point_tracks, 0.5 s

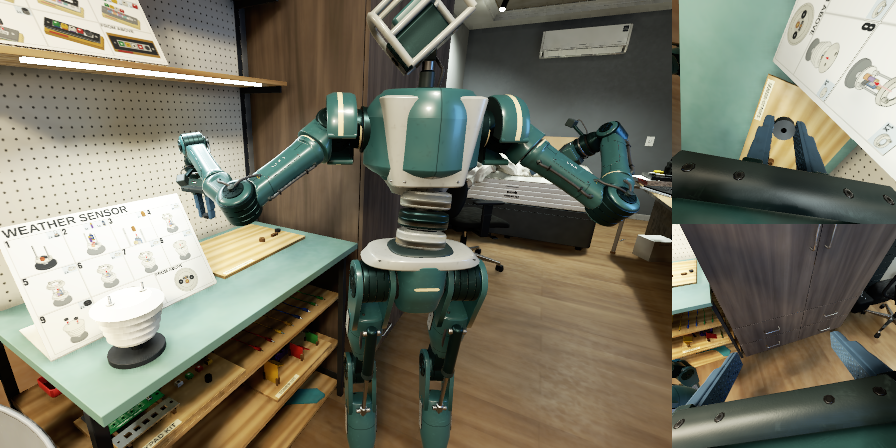R 698 -201 1165, -52 29 80, 69 -42 60, 110. L -390 -31 1030, 3 91 42, -93 -13 34, 25. Base. Camera 504, 1 -95 -31
0: (577.7, 147.9, 1.069)
1: (532.9, 170.4, 1.126)
2: (545.3, 158.5, 1.204)
10: (198.0, 174.2, 0.979)
11: (200.1, 211.8, 1.037)
12: (212.0, 213.5, 1.022)
base: (0.000, 0.000, 0.000)

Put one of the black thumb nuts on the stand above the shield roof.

0: (577.7, 147.9, 1.069)
1: (532.9, 170.5, 1.126)
2: (545.3, 158.6, 1.204)
10: (168.6, 183.3, 0.858)
11: (175.1, 225.4, 0.914)
12: (182.3, 225.8, 0.912)
